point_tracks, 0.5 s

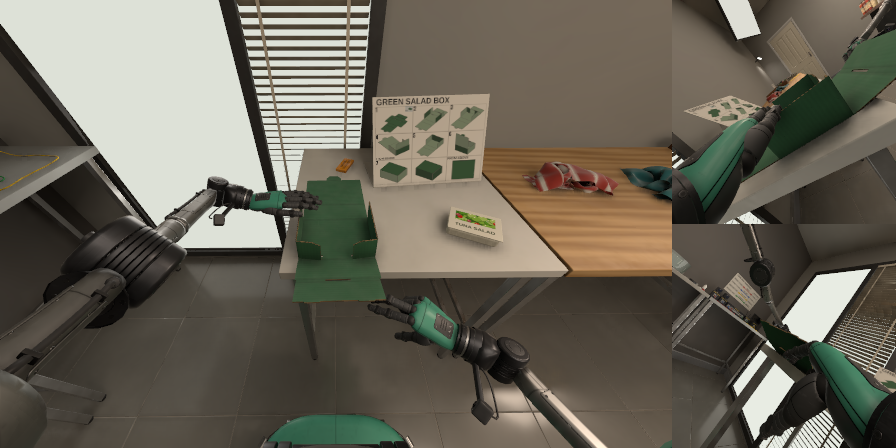R 116 219 509, -68 20 71, -56 -76 -32, 96, tips 15 -12 123, 24 104 125, 6 105 126, -10 40 66, -21 39 59. L -129 -1 677, 49 60 63, -87 41 29, 28, tips 50 -106 75, 27 -143 97, 4 -153 102, -18 -145 98, -40 -123 85. Base. Head 0 39. Camera 1340, 0 -72 -69
0: (439.2, 326.5, 0.424)
1: (398.0, 335.0, 0.527)
2: (373.1, 303.1, 0.490)
3: (0.015, -0.012, 0.123)
4: (0.024, 0.104, 0.125)
5: (0.006, 0.105, 0.126)
6: (-0.010, 0.040, 0.066)
7: (-0.021, 0.039, 0.059)
10: (264.9, 195.8, 0.602)
11: (285.9, 226.0, 0.684)
12: (298.7, 219.5, 0.670)
13: (0.050, -0.106, 0.075)
14: (0.027, -0.143, 0.097)
15: (0.004, -0.153, 0.102)
16: (-0.018, -0.145, 0.098)
17: (-0.040, -0.123, 0.085)
base: (0.000, 0.000, 0.000)
head: (-0.002, 0.680)

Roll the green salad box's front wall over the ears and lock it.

0: (441.4, 283.3, 0.379)
1: (409.8, 311.7, 0.478)
2: (371.8, 276.5, 0.462)
4: (0.023, 0.106, 0.124)
5: (0.007, 0.107, 0.125)
10: (265.5, 198.0, 0.605)
11: (285.1, 228.5, 0.687)
12: (299.6, 221.4, 0.672)
13: (0.050, -0.099, 0.083)
14: (0.026, -0.143, 0.097)
16: (-0.018, -0.144, 0.097)
